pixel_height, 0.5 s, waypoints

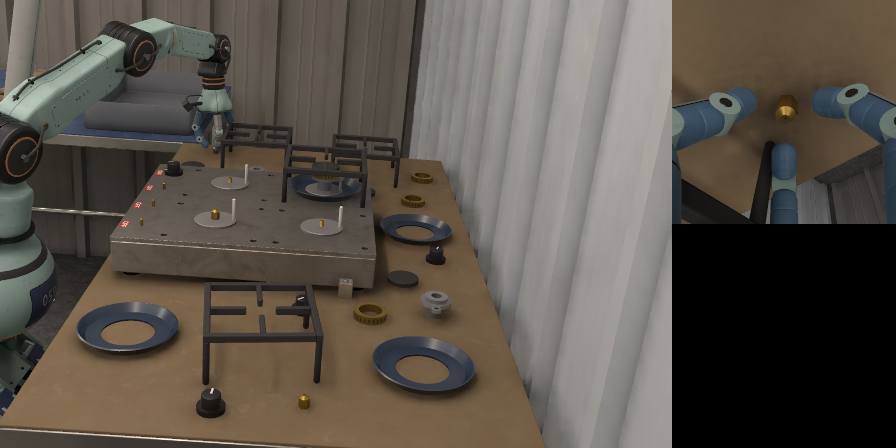R -277 630 2091, 6 100 -3, -29 5 96, 40, tips 0 -28 147, 24 14 146, -24 14 147. Base. Camera 659, 3 37 93, 100 -7 0

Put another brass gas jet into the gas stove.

R215147015500500500501t500500500i500500500m500500500 B500500500
